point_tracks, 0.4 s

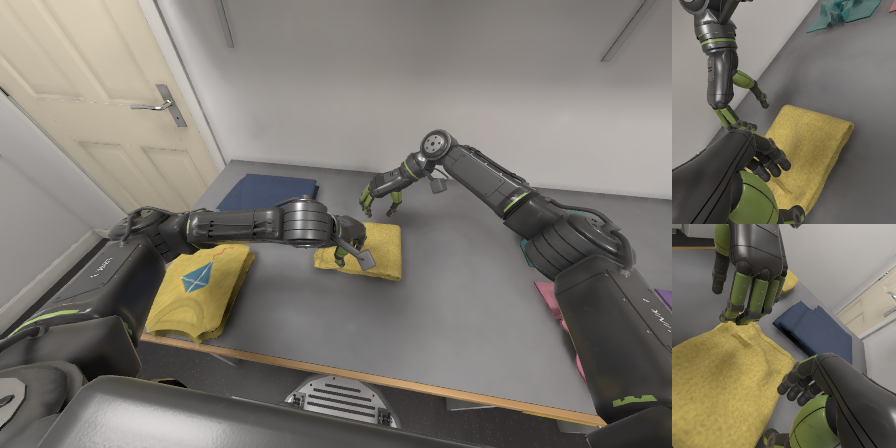R 124 -33 637, -1 66 75, -100 -3 2, 41, tips 15 19 124, 21 75 125, 4 75 125, -12 76 122, -28 78 109. L 31 73 538, 0 66 75, -62 59 -51, 41, tips 15 -19 124, 21 -75 125, 4 -75 125, -12 -76 121, -28 -78 109. Base. Head 9 49. Camera 1344, 0 -66 -75
0: (386.1, 177.3, 0.547)
1: (389.2, 211.8, 0.637)
2: (367.7, 211.1, 0.638)
3: (0.015, 0.019, 0.124)
4: (0.021, 0.075, 0.125)
5: (0.004, 0.075, 0.125)
6: (-0.012, 0.076, 0.122)
7: (-0.028, 0.078, 0.109)
10: (350.3, 220.2, 0.447)
11: (340.2, 262.2, 0.522)
12: (355.3, 245.2, 0.554)
13: (0.015, -0.019, 0.124)
14: (0.021, -0.075, 0.125)
15: (0.004, -0.075, 0.125)
16: (-0.012, -0.076, 0.121)
17: (-0.028, -0.078, 0.109)
base: (0.000, 0.000, 0.000)
head: (0.151, 0.849)

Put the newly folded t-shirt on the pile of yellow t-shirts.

0: (394.7, 177.7, 0.546)
1: (396.6, 211.8, 0.637)
2: (375.1, 211.9, 0.636)
5: (0.004, 0.076, 0.125)
10: (360.8, 221.8, 0.445)
11: (352.7, 265.4, 0.517)
12: (360.4, 245.2, 0.554)
15: (0.003, -0.075, 0.125)
head: (0.153, 0.848)
